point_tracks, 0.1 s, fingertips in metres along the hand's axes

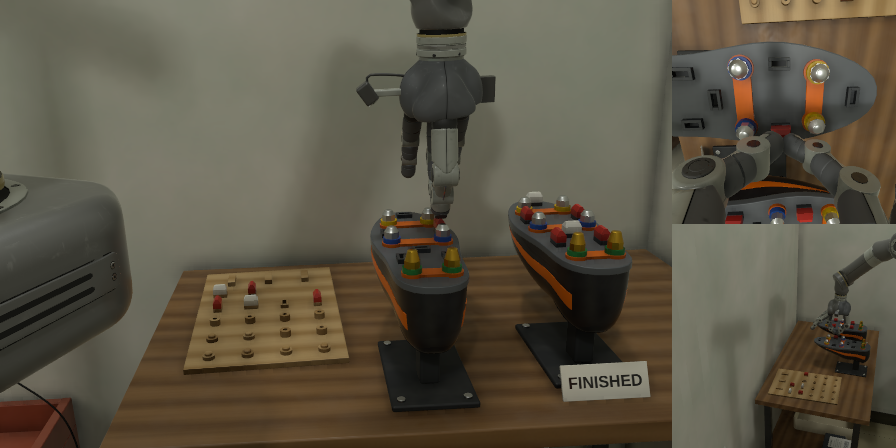R 133 -35 862, 4 94 34, 2 -34 94, 0, tips 0 -12 176, 30 117 163, 0 7 178, -30 117 163. Base. Camera 427, -3 -95 -30
0: (439.6, 102.7, 0.821)
1: (439.4, 198.4, 0.852)
2: (437.5, 193.8, 0.871)
3 thumb: (0.000, -0.012, 0.176)
4 index: (0.030, 0.117, 0.163)
5 middle: (0.000, 0.007, 0.178)
6 ring: (-0.030, 0.117, 0.163)
base: (0.000, 0.000, 0.000)

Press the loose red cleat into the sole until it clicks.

0: (439.8, 104.4, 0.822)
1: (439.9, 200.0, 0.853)
2: (437.0, 195.3, 0.872)
3 thumb: (0.000, -0.008, 0.174)
4 index: (0.030, 0.113, 0.167)
5 middle: (0.000, 0.001, 0.176)
6 ring: (-0.030, 0.112, 0.166)
